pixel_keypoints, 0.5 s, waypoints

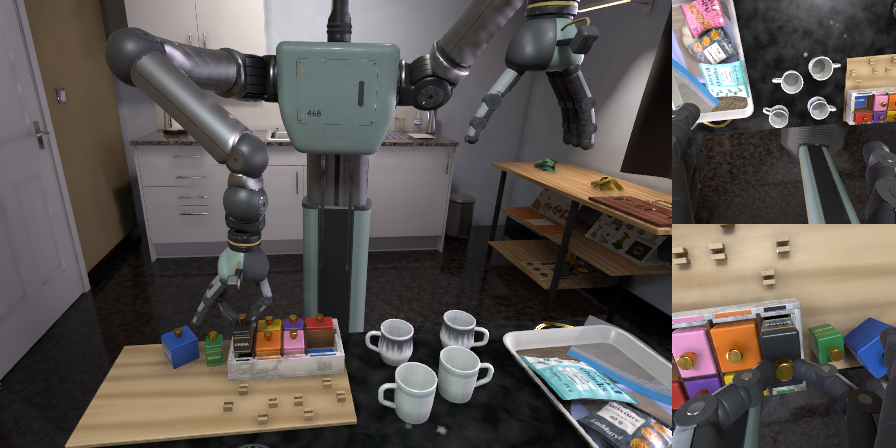R -184 178 749, -11 94 34, -99 -7 -12, 11, tips 0 -15 144, 23 82 144, 0 14 146, -23 78 145. L 274 -129 548, -2 93 36, -100 -4 3, 126, tips 0 76 145, 23 -74 147, 0 -74 147, -23 -74 147. Base. Camera 1322, 2 -93 -35

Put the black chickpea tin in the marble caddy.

R409560507412641506402641508t500511495i500500500m500483492r500500500 L706228500 B500500500
